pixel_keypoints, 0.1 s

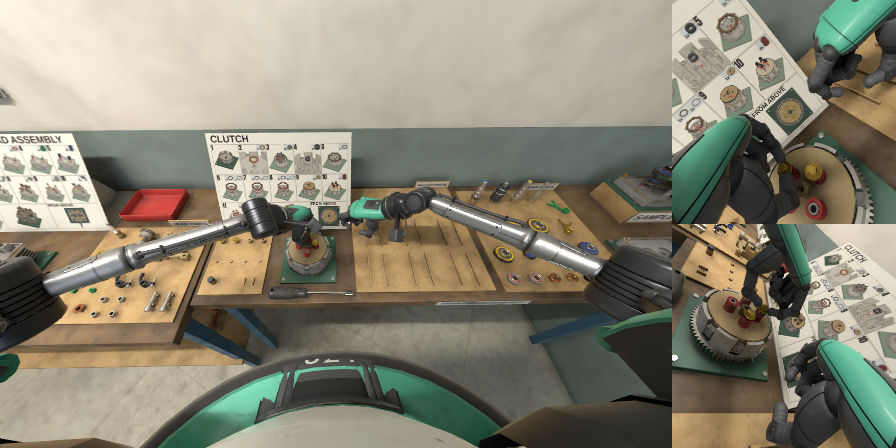R 54 20 653, -16 56 81, -89 -43 12, 14, tips 17 26 106, 17 68 108, 6 43 74, -10 40 66, -21 39 60. L -82 34 634, 12 63 77, -24 77 -59, 5, tips 18 -32 106, 18 -60 108, 6 -44 64, -10 -42 57, -22 -41 52. Base. Head -3 51. Camera 595, 0 -62 -78

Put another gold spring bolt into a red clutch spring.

R529471499522512500513506499t500500500i500500500m500500500r500500500l500500500 L460473499469520504471513496t500498498i501505498m500500500r500501500l500500500 B500500500 E500499
